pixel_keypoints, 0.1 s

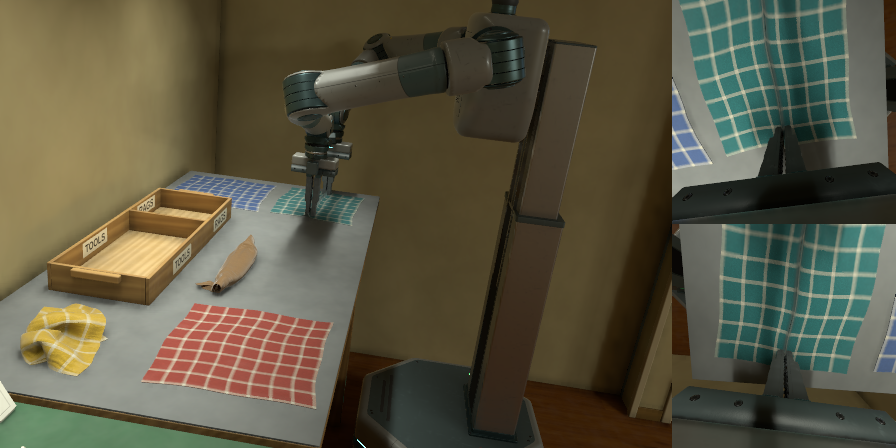R -29 -109 2052, -10 94 33, -98 -16 15, 3. L -74 -37 1839, -10 94 33, 98 16 -15, 5. Base. Camera 604, 10 -94 -34

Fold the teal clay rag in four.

R493397501495451500485448501 L477422501476481501470480500 B500500500
